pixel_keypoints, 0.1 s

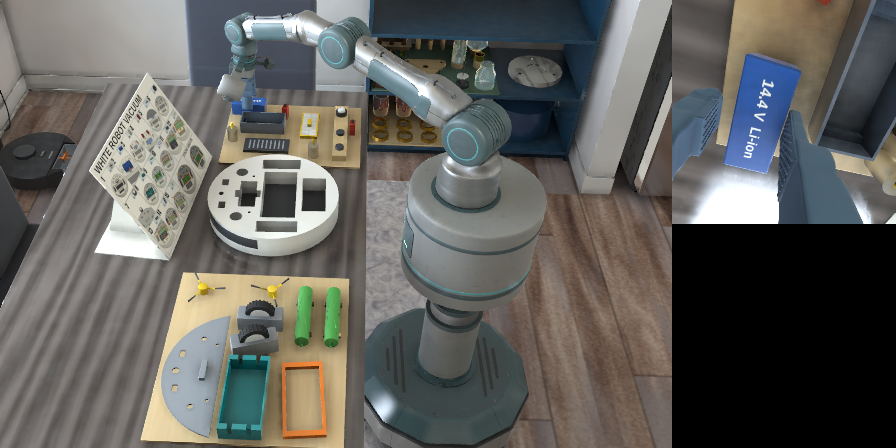R -266 -359 2317, -2 75 66, -7 66 -75, 53. Base. Camera 2103, 2 -74 -67

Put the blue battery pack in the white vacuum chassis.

R409269501413312501409332501
